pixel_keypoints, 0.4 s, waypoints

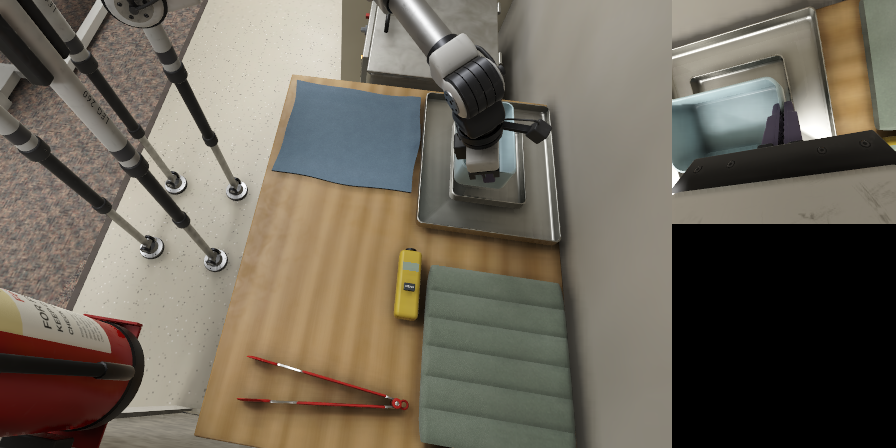R 284 -93 718, 41 43 80, -15 90 -40, 3. Camera 717, 0 -41 -91

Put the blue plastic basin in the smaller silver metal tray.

R655377523661427519661440522
